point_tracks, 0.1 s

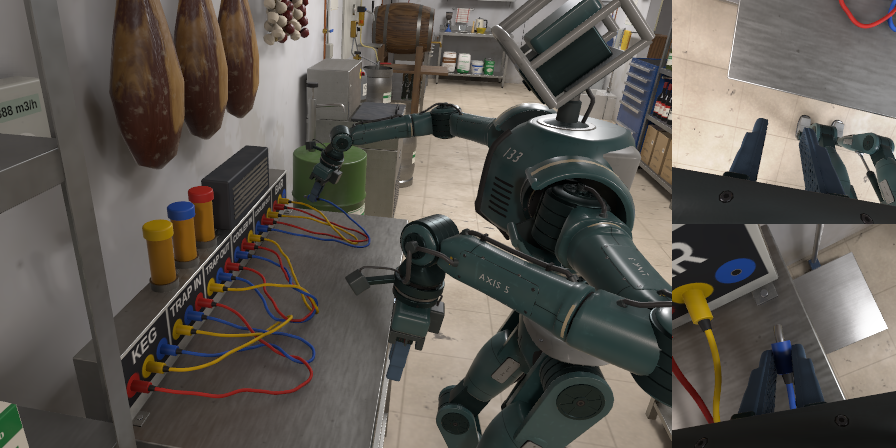R -67 -84 1586, -39 77 50, 39 -36 85, 16. L 89 206 771, -17 89 43, 18 -41 90, 32. Base. Camera 647, 3 -91 -42
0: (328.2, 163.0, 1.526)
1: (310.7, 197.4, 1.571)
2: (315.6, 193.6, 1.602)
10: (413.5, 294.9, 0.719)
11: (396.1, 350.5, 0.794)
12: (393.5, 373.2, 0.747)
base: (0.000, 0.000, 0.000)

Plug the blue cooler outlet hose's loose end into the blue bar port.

0: (326.8, 160.1, 1.527)
1: (310.1, 194.5, 1.573)
2: (312.0, 192.3, 1.590)
10: (413.4, 294.9, 0.719)
11: (396.0, 350.5, 0.794)
12: (393.4, 373.2, 0.747)
